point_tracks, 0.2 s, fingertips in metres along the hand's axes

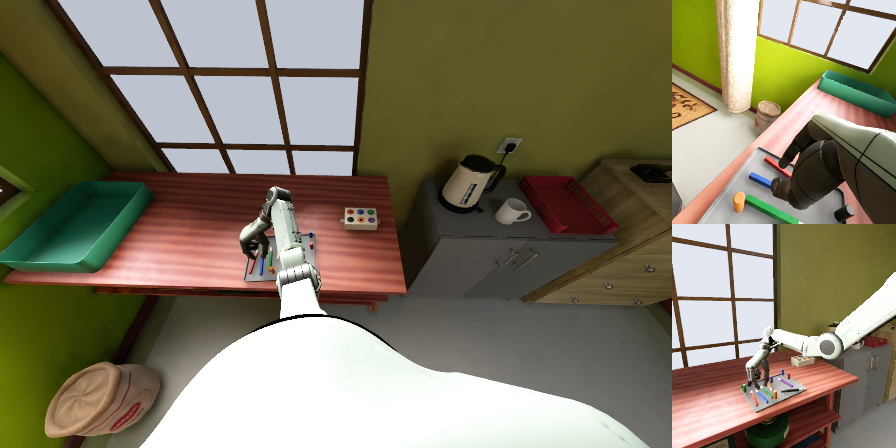R -309 126 890, 5 84 54, -99 11 -8, 7, tips 20 38 148, 21 75 150, 8 52 89, -13 48 80. Camera 1650, 0 -62 -79
0: (249.5, 229.7, 0.826)
1: (260.6, 254.2, 0.891)
2: (253.8, 255.0, 0.889)
3 thumb: (0.020, 0.038, 0.148)
4 index: (0.021, 0.075, 0.150)
5 middle: (0.008, 0.052, 0.089)
6 ring: (-0.013, 0.048, 0.080)

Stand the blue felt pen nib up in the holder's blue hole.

0: (250.0, 230.3, 0.829)
1: (261.2, 254.7, 0.895)
2: (253.7, 255.6, 0.892)
3 thumb: (0.019, 0.036, 0.148)
4 index: (0.021, 0.076, 0.150)
5 middle: (0.007, 0.052, 0.090)
